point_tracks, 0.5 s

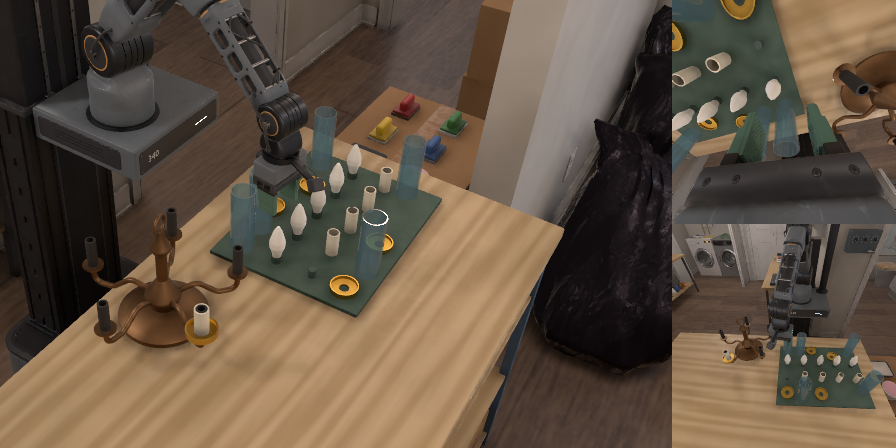R -111 -49 1687, -8 77 64, -59 48 -65, 53. Base. Camera 1259, 9 -76 -64
0: (280.0, 146.6, 1.610)
1: (289.3, 189.1, 1.710)
2: (265.2, 206.3, 1.663)
base: (0.000, 0.000, 0.000)

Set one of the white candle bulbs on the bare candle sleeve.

0: (309.5, 119.9, 1.704)
1: (312.0, 159.7, 1.808)
2: (299.2, 179.0, 1.754)
